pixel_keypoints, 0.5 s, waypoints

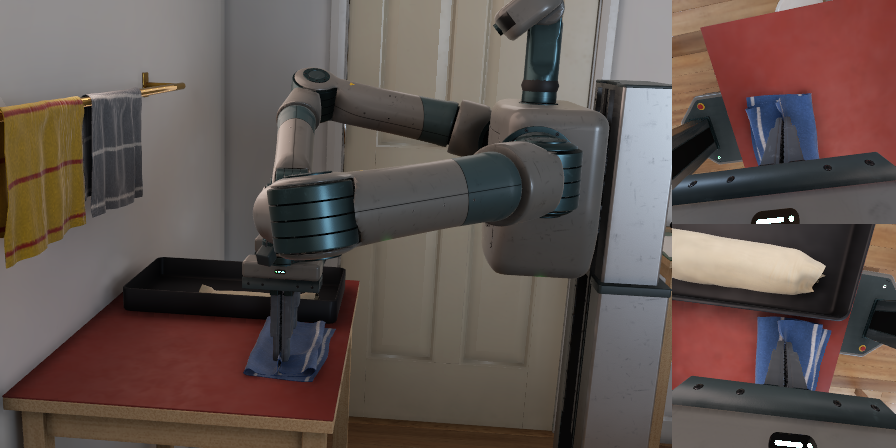R -89 186 1442, -3 97 23, 99 6 -10, 2. L -93 221 1295, -3 97 23, -99 -5 10, 3. Base. Camera 539, 3 -97 -23

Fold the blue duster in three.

R451558502442647502457648502 L443595502434694502449695501 B500500500
